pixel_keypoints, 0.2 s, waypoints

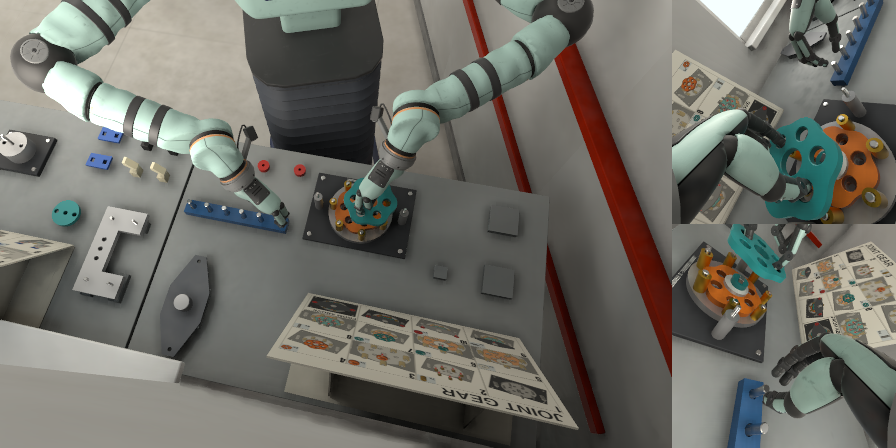R -125 -20 928, 3 36 93, 74 62 -27, 17, tips 13 25 104, 20 54 105, 5 54 105. L 68 -46 899, 3 37 93, 61 -74 27, 27, tips 13 -12 105, 14 -66 105, 5 -37 53. Base. Camera 924, -3 -36 -93

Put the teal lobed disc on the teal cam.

R427445500430474500445493499t500499500i500500500m500501500 L527421527530455521519471526t501482497i501516497m500500500 B500500500
